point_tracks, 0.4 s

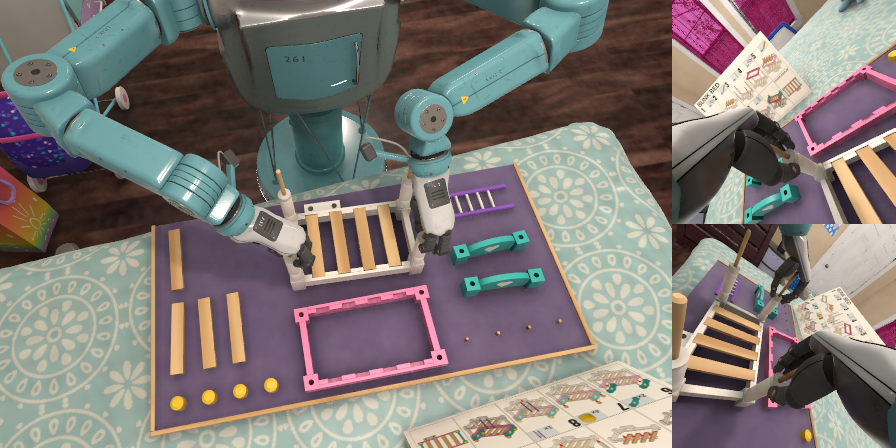R -81 53 772, 4 45 89, 94 28 -18, 19, tips 15 30 125, 25 64 126, 7 64 126. L 153 21 780, 3 45 89, -33 -84 43, 19, tips 15 -29 124, 25 -63 126, 6 -64 125. Base. Camera 876, -3 -45 -89
0: (277.3, 222.3, 0.665)
1: (277.5, 250.4, 0.775)
2: (298.4, 256.9, 0.769)
3: (0.015, 0.030, 0.125)
4: (0.025, 0.064, 0.126)
5: (0.007, 0.064, 0.126)
10: (434.7, 201.1, 0.673)
11: (418.6, 225.9, 0.788)
12: (427.9, 245.0, 0.771)
13: (0.015, -0.029, 0.124)
14: (0.025, -0.063, 0.126)
15: (0.006, -0.064, 0.125)
base: (0.000, 0.000, 0.000)

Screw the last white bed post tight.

0: (277.2, 222.4, 0.665)
1: (282.3, 252.1, 0.774)
2: (293.1, 255.4, 0.771)
3: (0.018, 0.058, 0.113)
4: (0.022, 0.049, 0.120)
5: (0.005, 0.051, 0.119)
10: (434.6, 201.4, 0.673)
11: (420.7, 230.3, 0.785)
12: (425.7, 240.6, 0.775)
13: (0.017, -0.049, 0.117)
14: (0.022, -0.053, 0.122)
15: (0.006, -0.056, 0.122)
